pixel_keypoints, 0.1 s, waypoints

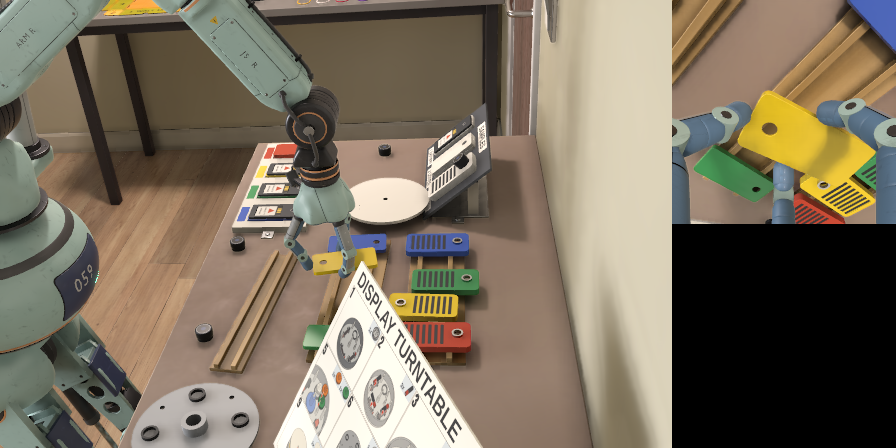R -8 57 1287, 10 85 53, 99 -12 0, 57, tips 0 -36 146, 32 18 146, -32 18 146. Base. Camera 803, -10 -84 -53

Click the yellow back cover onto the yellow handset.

R478405547470509535500488556t500504499i494497499m506497499 B500500500
